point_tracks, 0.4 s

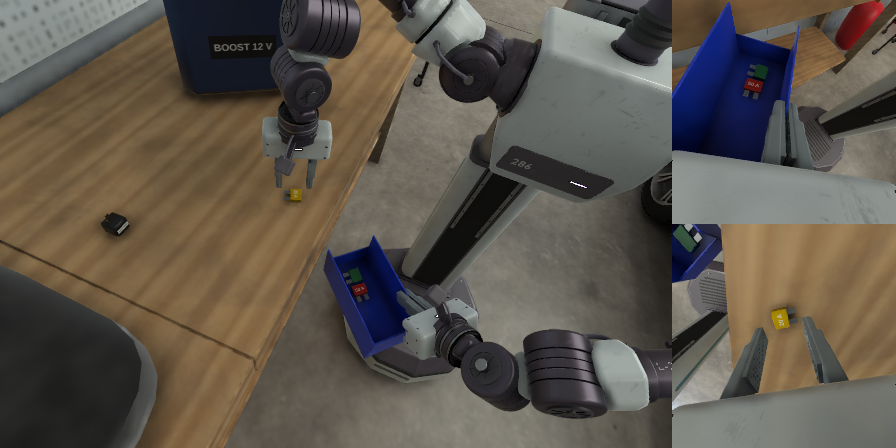R -80 -77 685, -14 57 81, -99 -2 -16, 46. L 119 128 661, -41 -31 86, 91 -26 33, 2. Camera 1512, 14 -57 -81
0: (296.2, 134.7, 0.587)
1: (310.3, 183.3, 0.690)
2: (275.9, 182.1, 0.680)
10: (442.1, 329.1, 0.558)
11: (404.1, 290.4, 0.664)
12: (394.1, 294.2, 0.657)

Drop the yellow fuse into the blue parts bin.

0: (294.6, 147.7, 0.611)
1: (309.2, 192.8, 0.714)
2: (274.4, 191.8, 0.703)
10: (442.2, 329.1, 0.558)
11: (403.7, 290.5, 0.664)
12: (394.6, 293.9, 0.657)
